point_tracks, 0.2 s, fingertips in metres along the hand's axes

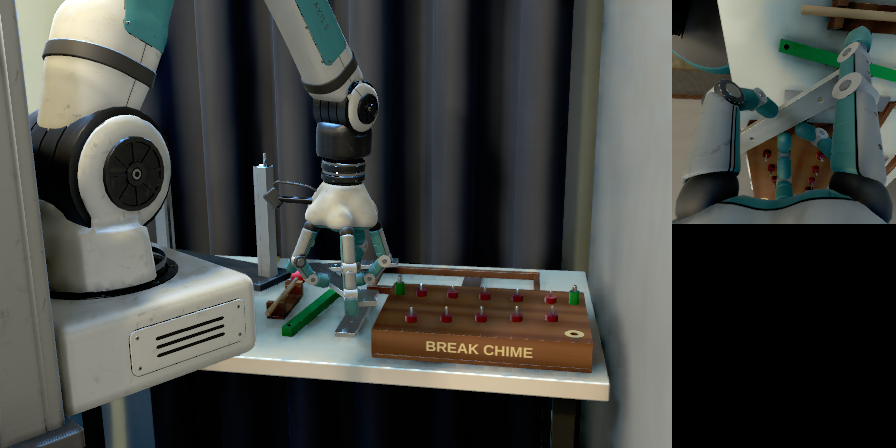R 5 85 1145, -3 96 26, 89 -9 44, 29, tips 0 -24 133, 95 -31 143, 12 18 132, -13 18 132, -98 -32 141. Base. Camera 448, -2 -97 -25
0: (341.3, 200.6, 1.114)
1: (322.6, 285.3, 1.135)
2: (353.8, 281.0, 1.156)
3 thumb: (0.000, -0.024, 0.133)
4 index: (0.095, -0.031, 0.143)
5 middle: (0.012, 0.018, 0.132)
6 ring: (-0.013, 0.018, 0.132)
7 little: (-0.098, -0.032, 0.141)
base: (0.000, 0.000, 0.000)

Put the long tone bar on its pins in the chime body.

0: (373.9, 194.5, 1.111)
1: (357.5, 277.9, 1.138)
2: (380.9, 276.9, 1.147)
3 thumb: (0.000, -0.012, 0.124)
4 index: (0.100, -0.033, 0.140)
5 middle: (0.013, 0.007, 0.127)
6 ring: (-0.013, 0.008, 0.127)
7 little: (-0.100, -0.032, 0.140)
